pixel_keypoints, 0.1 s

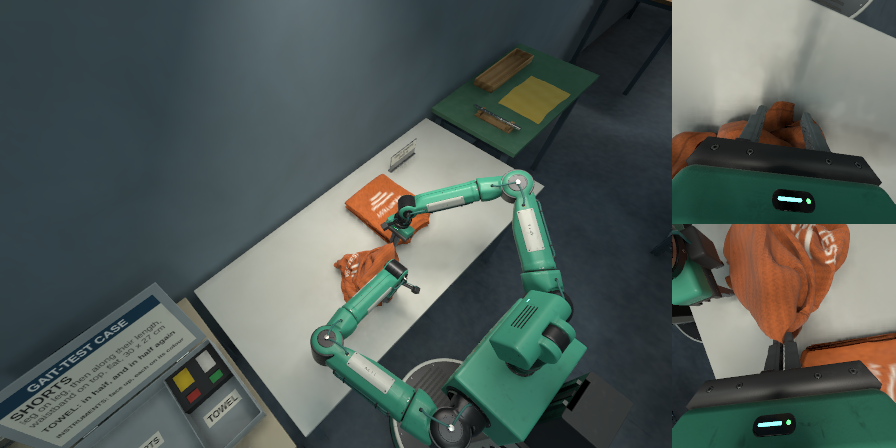R 237 82 1489, -15 70 70, -67 -59 45, 4. L 223 291 1480, 3 57 82, -64 65 -42, 52. Base. Camera 2240, -4 -56 -82

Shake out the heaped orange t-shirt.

R564498500557530502555526498 L555587512547615512557596512 B500500500
